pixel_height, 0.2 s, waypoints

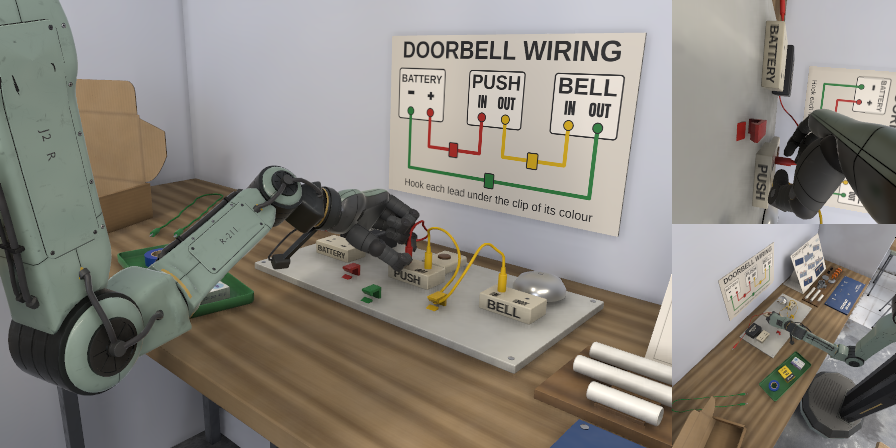R 127 327 918, 83 52 -17, 29 -16 94, 13, tips 23 33 130, 23 79 131, 8 52 89, -13 48 79. Camera 377, 0 29 96, 100 0 0

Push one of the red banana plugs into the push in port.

R414253051500500500498t500501499i500499500m500500502r500500500
